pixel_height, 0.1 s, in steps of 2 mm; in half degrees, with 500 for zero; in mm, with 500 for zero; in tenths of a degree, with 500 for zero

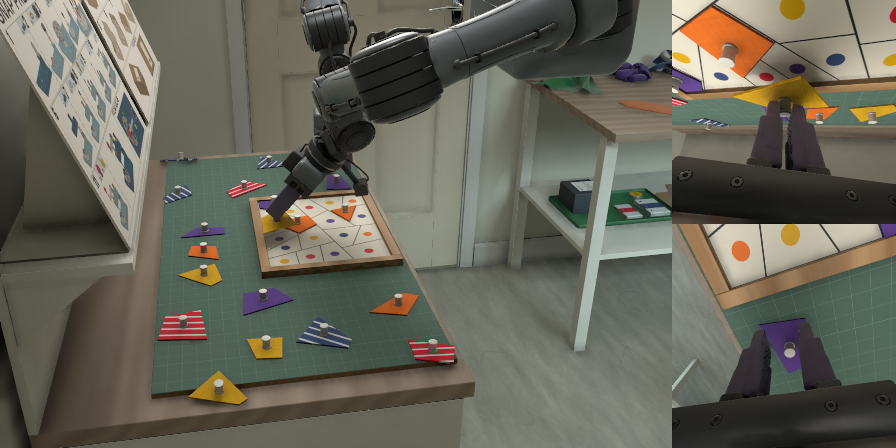R -2 591 1453, 0 100 0, -100 0 -5, 30. L -110 576 1223, -62 77 12, -22 -3 -97, 11. Base. Camera 1499, 0 44 90, 100 1 0

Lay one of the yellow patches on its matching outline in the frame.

R336165451500513500500 L303211459500499503489 B500500500
